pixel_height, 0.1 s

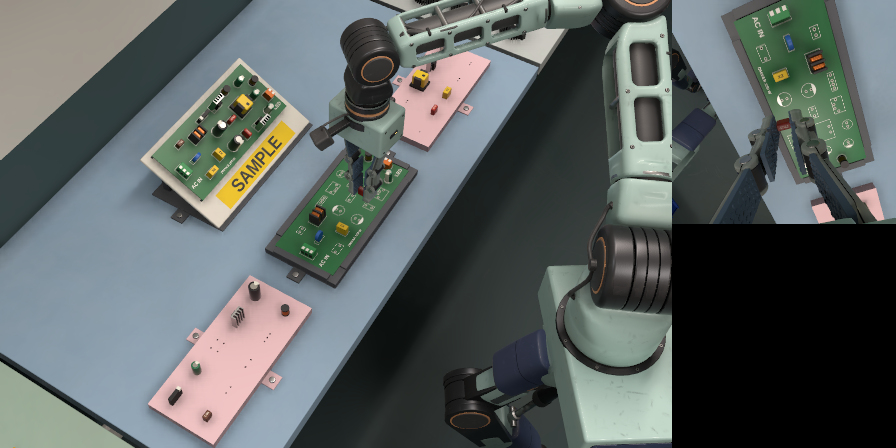R 43 1058 841, -1 100 0, -79 0 61, 15. Base. Camera 1158, 0 81 59, 100 0 0

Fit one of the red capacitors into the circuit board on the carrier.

R368180088501490500494 B500500500
